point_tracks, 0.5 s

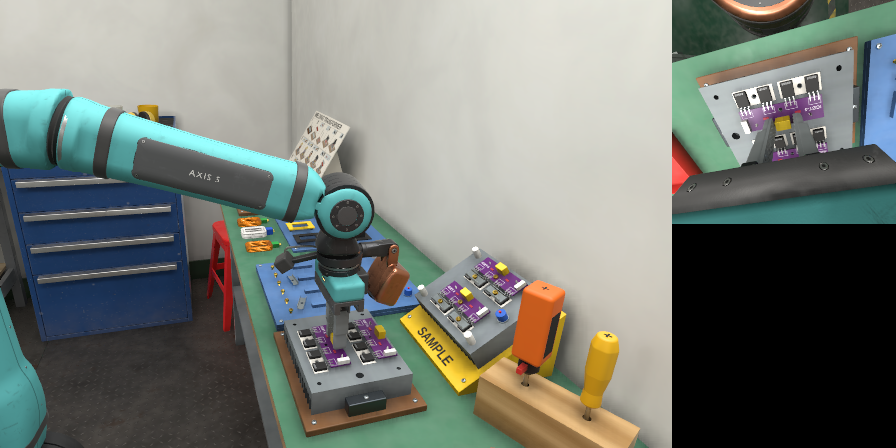R 0 181 757, -3 93 36, -30 -35 89, 26. Base. Camera 497, 3 -93 -36
0: (337.8, 267.9, 0.714)
1: (339.6, 341.8, 0.736)
2: (331.0, 326.0, 0.777)
base: (0.000, 0.000, 0.000)

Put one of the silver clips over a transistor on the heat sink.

0: (339.5, 248.5, 0.724)
1: (340.5, 322.1, 0.746)
2: (333.3, 307.3, 0.787)
